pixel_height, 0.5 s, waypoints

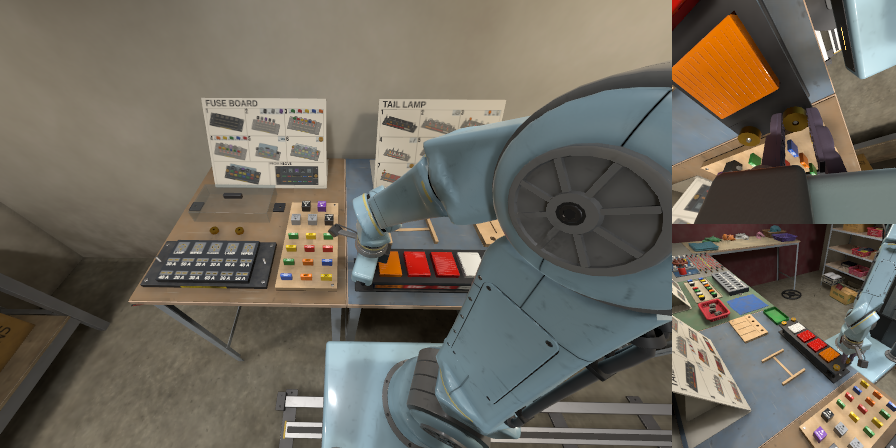R 75 502 295, -1 100 -1, -32 -1 -95, 23. Base. Camera 576, 0 76 66, 100 0 0

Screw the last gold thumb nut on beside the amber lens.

R368268072500575500491 B500500500
